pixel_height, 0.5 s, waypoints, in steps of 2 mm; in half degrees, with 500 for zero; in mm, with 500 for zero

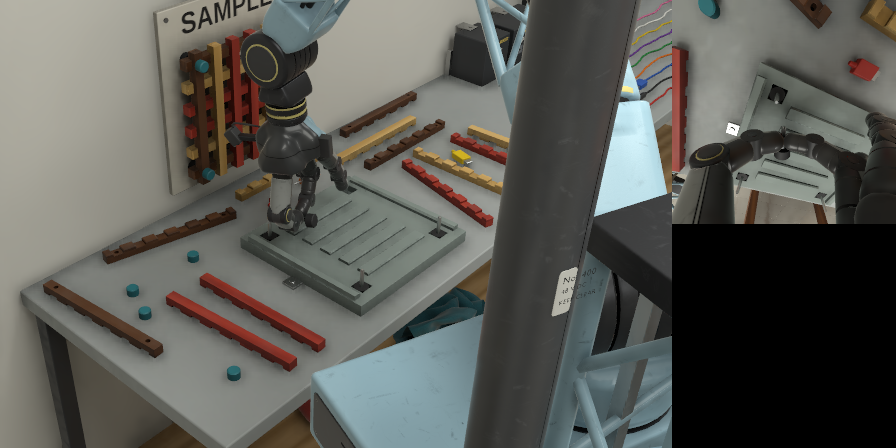R -38 778 1168, 10 100 0, 35 -4 93, 0, tips 0 -13 158, 30 110 168, 0 9 160, -30 109 168. Camera 1676, 1 56 83, 100 -2 0

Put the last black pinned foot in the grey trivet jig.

R315202454506457521501t500503499i500492505m500495497r500494504
